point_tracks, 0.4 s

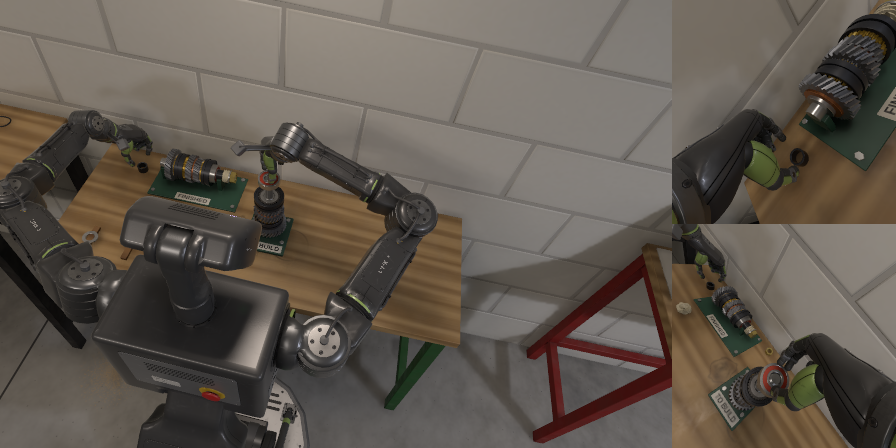R -166 -129 1148, -16 61 78, -25 -79 56, 32, tips 15 24 124, 24 70 125, 6 71 125, -10 40 67, -21 39 60. L -592 -202 1392, -11 59 80, -55 63 -54, 28, tips 15 -17 124, 15 -76 125, 6 -44 74, -10 -41 66, -22 -39 60. Base. Camera 1895, 12 -59 -80
0: (271.1, 134.8, 1.054)
1: (270.3, 178.9, 1.133)
2: (266.9, 163.8, 1.162)
3: (0.015, 0.024, 0.124)
4: (0.024, 0.070, 0.125)
5: (0.006, 0.071, 0.125)
6: (-0.010, 0.040, 0.067)
7: (-0.021, 0.039, 0.060)
10: (129.4, 126.1, 1.296)
11: (132.9, 160.6, 1.379)
12: (145.3, 151.9, 1.405)
13: (0.015, -0.017, 0.124)
14: (0.015, -0.076, 0.125)
15: (0.006, -0.044, 0.074)
16: (-0.010, -0.041, 0.066)
17: (-0.022, -0.039, 0.060)
base: (0.000, 0.000, 0.000)

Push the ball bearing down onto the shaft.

0: (270.9, 142.3, 1.072)
1: (270.1, 185.3, 1.150)
2: (266.7, 170.2, 1.180)
4: (0.024, 0.071, 0.125)
7: (-0.021, 0.039, 0.059)
10: (129.4, 126.1, 1.296)
11: (132.9, 160.6, 1.379)
12: (145.2, 151.9, 1.405)
17: (-0.021, -0.039, 0.060)
